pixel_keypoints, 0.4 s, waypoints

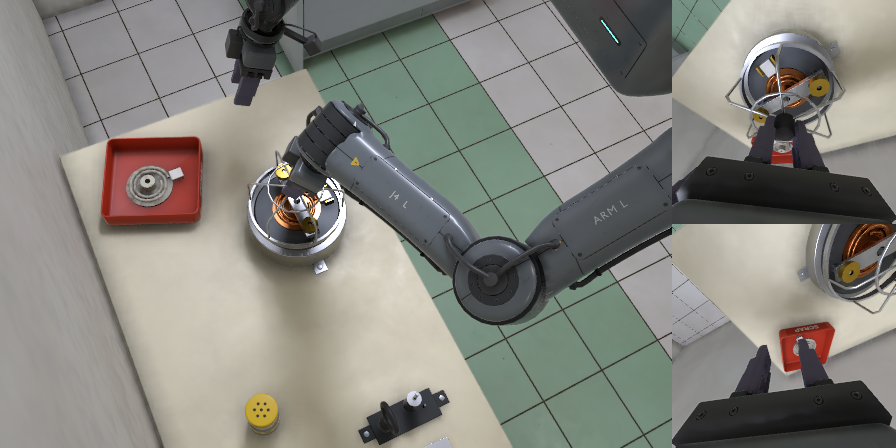R -162 -234 1246, -33 54 77, 17 84 -52, 40. L -67 -69 1200, -35 28 89, -34 85 -40, 27. Base. Camera 1219, 4 -42 -91

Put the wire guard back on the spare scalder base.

R423219500 L483409518457454521461439512 B500500500
